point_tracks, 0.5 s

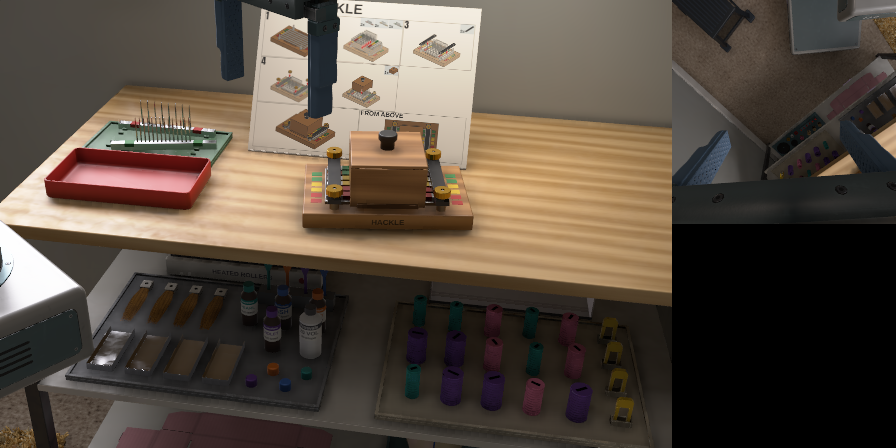R -55 -125 773, -2 87 49, -69 -37 63, 110. Base. Camera 716, 2 -87 -49
0: (270.6, -57.3, 0.714)
1: (322.9, 102.8, 0.732)
2: (228.4, 63.3, 0.814)
base: (0.000, 0.000, 0.000)

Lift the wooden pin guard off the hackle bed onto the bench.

0: (271.7, -57.3, 0.714)
1: (323.7, 102.8, 0.732)
2: (229.1, 63.2, 0.814)
base: (0.113, -0.006, -0.105)
